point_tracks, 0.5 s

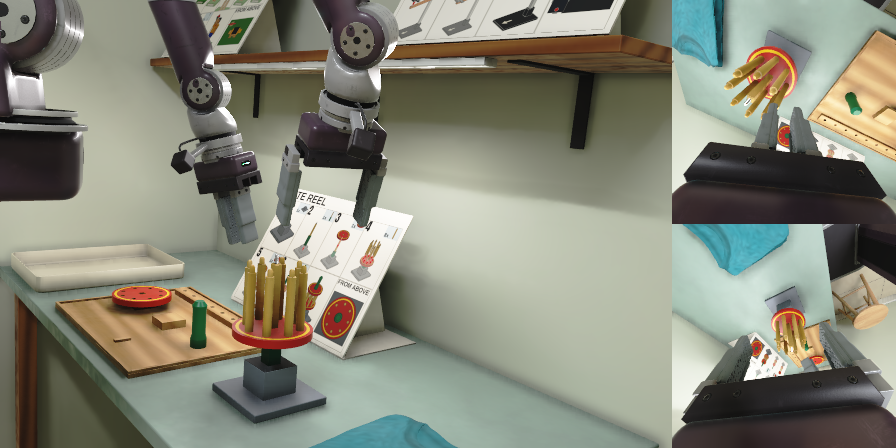R -15 -14 810, -21 86 46, -92 -1 -40, 94. L -145 16 1001, 21 96 18, -75 4 66, 20. Base. Camera 1225, 7 -98 -17
0: (343.6, 122.6, 0.754)
1: (363.7, 212.6, 0.832)
2: (279.6, 211.1, 0.787)
10: (222.1, 157.7, 0.979)
11: (232.7, 234.0, 1.014)
12: (249.6, 233.1, 0.988)
base: (0.000, 0.000, 0.000)

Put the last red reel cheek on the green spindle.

0: (343.7, 122.6, 0.754)
1: (363.9, 212.6, 0.832)
2: (279.7, 211.2, 0.787)
10: (199.1, 169.9, 1.025)
11: (205.6, 244.1, 1.075)
12: (251.6, 232.6, 1.028)
